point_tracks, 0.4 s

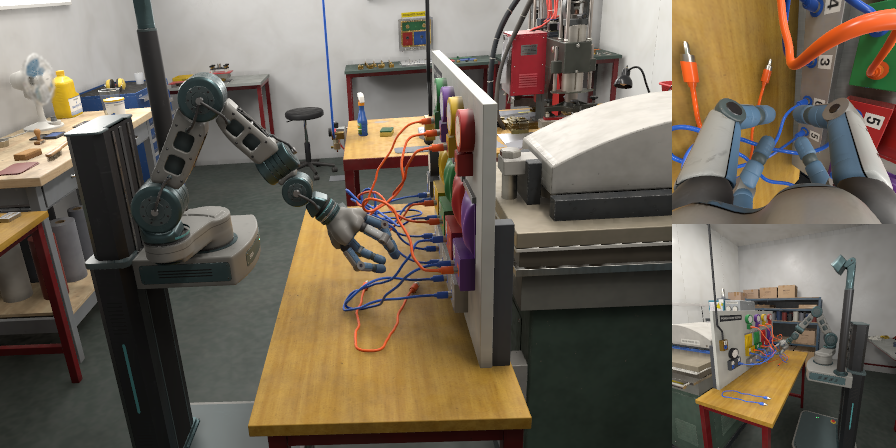R 116 76 1455, 78 60 19, 41 -26 -88, 42, tips 0 -28 158, 28 0 158, 0 34 158, -31 0 158. Base. Camera 1522, -7 -93 -36
0: (344.8, 224.9, 1.432)
1: (378.1, 257.9, 1.482)
2: (390.7, 252.3, 1.428)
3: (0.000, -0.028, 0.158)
4: (0.028, 0.000, 0.158)
5: (0.000, 0.034, 0.158)
6: (-0.031, 0.000, 0.158)
base: (0.000, 0.000, 0.000)

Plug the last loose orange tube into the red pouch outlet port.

0: (313.5, 215.4, 1.379)
1: (345.3, 252.6, 1.431)
2: (357.5, 248.6, 1.382)
4: (0.027, 0.000, 0.157)
5: (0.000, 0.029, 0.157)
6: (-0.028, 0.000, 0.157)
base: (0.000, 0.000, -0.001)
